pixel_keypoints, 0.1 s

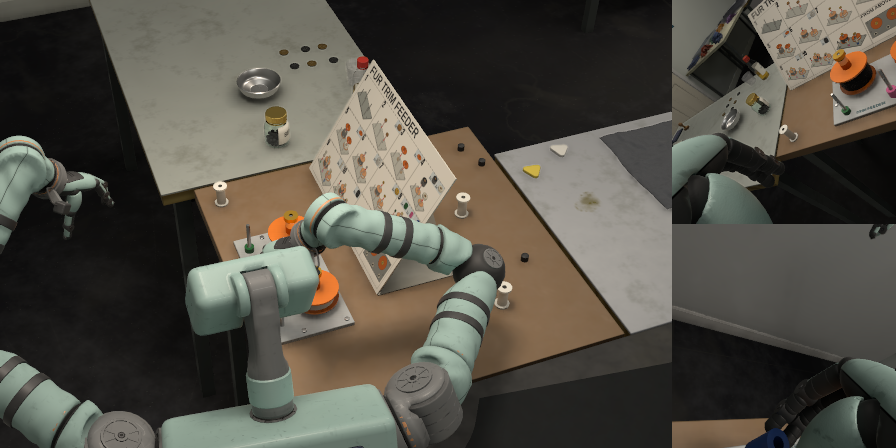R -100 104 1799, 0 74 68, -90 -29 31, 12, tips 13 27 104, 18 52 105, 3 52 104. L -425 -12 1738, 0 74 68, -54 57 -62, 81, tips 13 11 103, 18 -89 104, 4 -89 106. Base. Camera 1428, 0 -73 -68

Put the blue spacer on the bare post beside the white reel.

R440516503448592504438586502t501509497i499493498m500497499 L241408500t500500500i500501500m500500500 B500500500
